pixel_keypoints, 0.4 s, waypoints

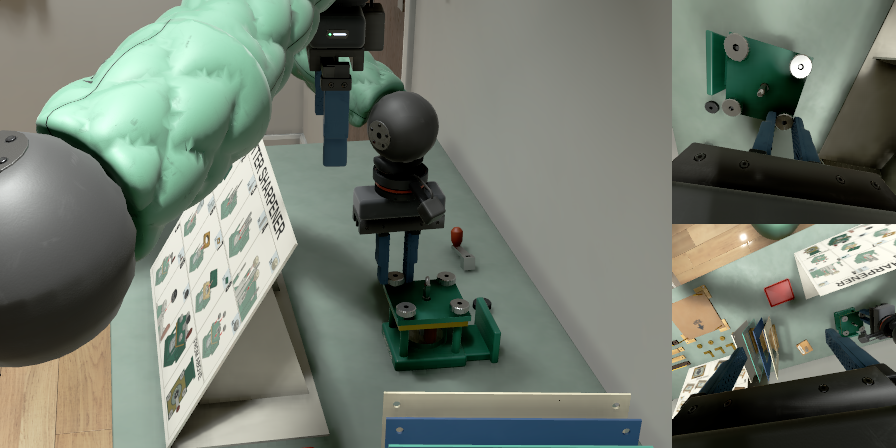R -5 -91 1037, -2 89 46, -7 -46 88, 110. L 79 64 1480, -2 88 47, -98 7 -18, 23. Camera 845, 2 -89 -46

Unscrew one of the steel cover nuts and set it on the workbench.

R496164500498396500489315500 L563417498545540500572540496
